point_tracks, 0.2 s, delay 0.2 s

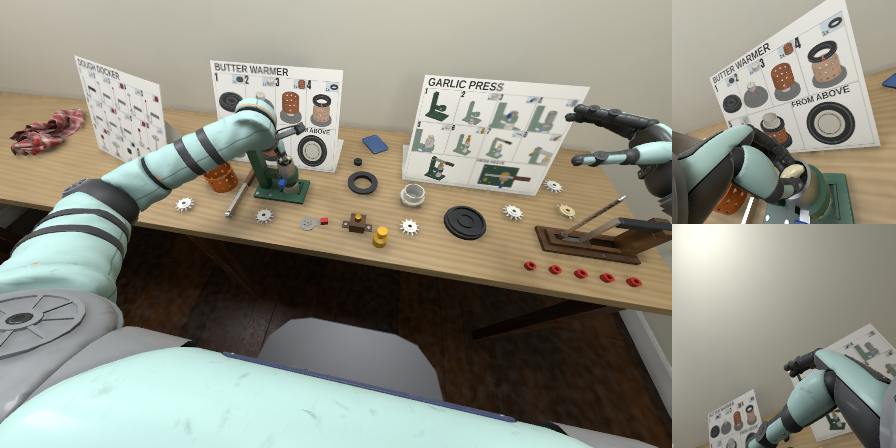R 331 -120 302, -89 -30 33, 42 -81 40, 81, tips 13 -10 103, 18 89 104, 3 90 105. L -145 -186 628, 23 45 86, 44 74 -51, 15, tips 12 -24 104, 18 -52 106, 3 -52 105. Base. Camera 1457, -1 -56 -83
0: (708.2, 151.4, 0.263)
1: (580.9, 159.7, 0.282)
2: (579.5, 111.1, 0.323)
3: (0.013, -0.010, 0.103)
4: (0.018, 0.089, 0.104)
5: (0.003, 0.090, 0.105)
10: (261.3, 120.3, 0.525)
11: (285.3, 160.4, 0.619)
12: (281.3, 152.9, 0.637)
13: (0.012, -0.024, 0.104)
14: (0.018, -0.052, 0.106)
15: (0.003, -0.052, 0.105)
base: (0.000, 0.000, 0.000)

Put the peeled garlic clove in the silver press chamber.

0: (708.4, 151.4, 0.263)
1: (581.1, 159.7, 0.282)
2: (579.5, 111.1, 0.323)
10: (261.4, 120.3, 0.525)
11: (287.3, 164.0, 0.611)
12: (279.6, 149.6, 0.645)
13: (0.013, -0.005, 0.104)
14: (0.018, -0.070, 0.106)
15: (0.003, -0.073, 0.105)
